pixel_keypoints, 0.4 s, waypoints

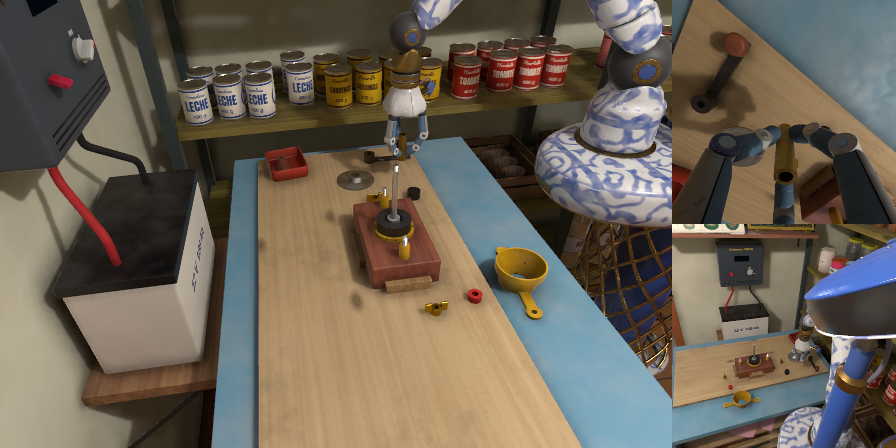R 150 -171 1046, 4 80 60, 27 57 -77, 12, tips 0 -12 146, 12 7 146, -13 8 146. Base. Camera 593, -5 -80 -60

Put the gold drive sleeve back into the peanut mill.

R566256342561345349566350356t500510495i488493493m513492493 B500500500
